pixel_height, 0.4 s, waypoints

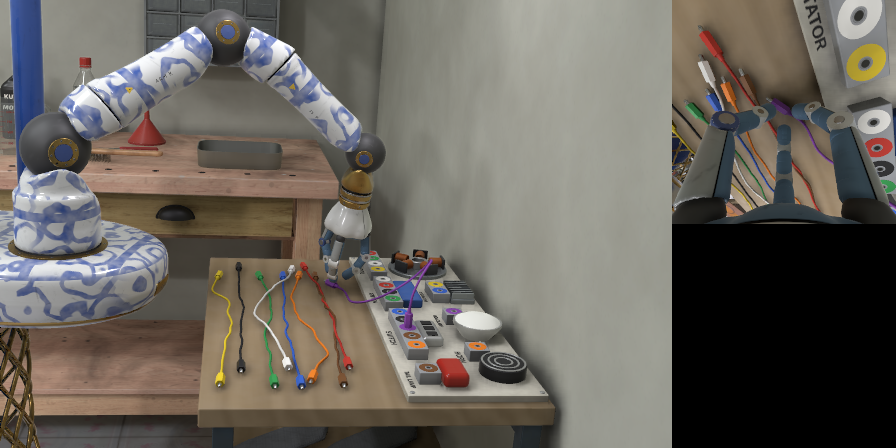R 34 527 1529, -15 98 16, 67 21 -71, 22, tips 0 -19 147, 16 10 147, -16 10 147. Base. Camera 562, 2 27 96, 100 -6 0

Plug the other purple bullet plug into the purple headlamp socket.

R334278018500497500501t500500500i500499500m500500500 B500500500
